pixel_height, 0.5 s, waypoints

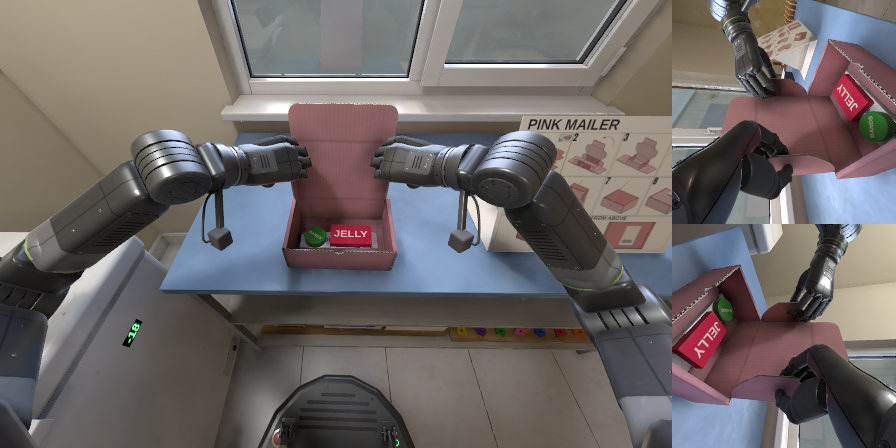R 112 314 380, 1 70 71, -97 -17 18, 1, tips 16 42 121, 20 56 123, 4 60 123, -13 63 121, -27 68 109. L -96 313 383, 2 69 72, -98 17 -14, 1, tips 16 -43 120, 21 -57 123, 5 -61 124, -13 -66 121, -28 -65 109. Base. Head 2 43. Camera 493, 0 78 63, 100 0 0

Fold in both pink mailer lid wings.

R376172178500558500499t501509497i500495499m500496500r500499500l499500501 L303171179500441499499t501491497i500506499m500504499r500503500l501501500 B500500500
